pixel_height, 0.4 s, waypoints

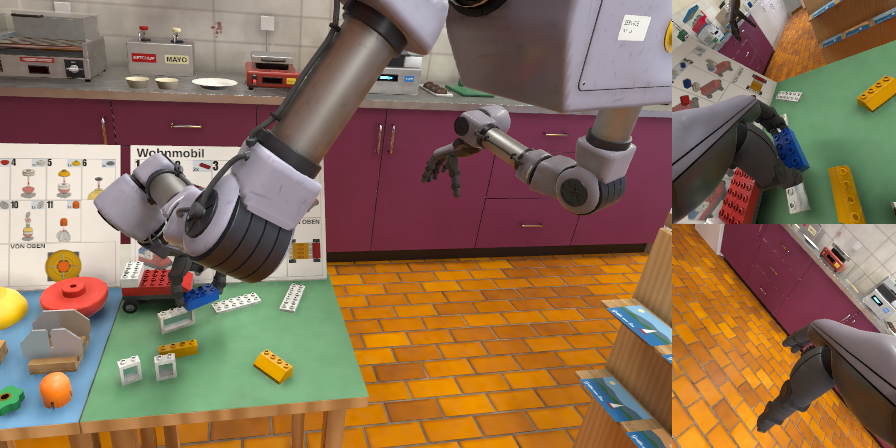R 315 448 1223, 0 100 0, -52 0 86, 96, tips 15 -12 123, 26 105 124, 5 106 125, -16 106 122, -40 102 103. L -214 515 750, 0 100 -1, -71 0 -70, 57, tips 14 -11 125, 24 -83 126, 5 -83 125, -12 -42 56, -28 -39 51. Base. Camera 597, 3 43 90, 100 -7 0

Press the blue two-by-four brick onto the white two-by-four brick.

R440184148 L165270101500450500485t504459489i498521497m500521495r500500501l500500500
